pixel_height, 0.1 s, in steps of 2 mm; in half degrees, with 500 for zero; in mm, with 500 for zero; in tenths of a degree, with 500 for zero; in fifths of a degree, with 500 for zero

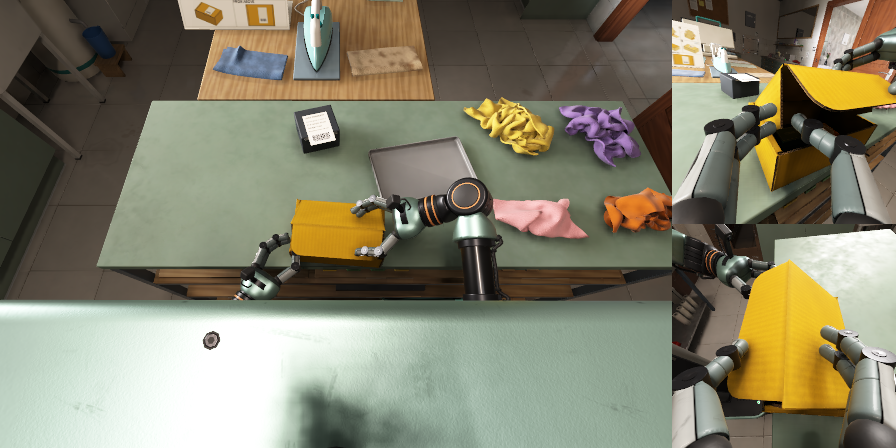R 54 615 257, -81 59 -1, 1 2 100, 80, tips 0 -49 145, 12 48 147, -12 48 147. L -109 662 243, 53 4 85, 85 -10 -53, 16, tips 0 17 145, 12 -16 147, -12 -16 147. Base. Head 0 66. Camera 1627, 0 91 41, 100 0 0

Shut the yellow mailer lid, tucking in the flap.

R359230506500500500499t500500500i500500500m500500500 L282245486492506496501t500501500i500500500m500500500 B500500500 E501500
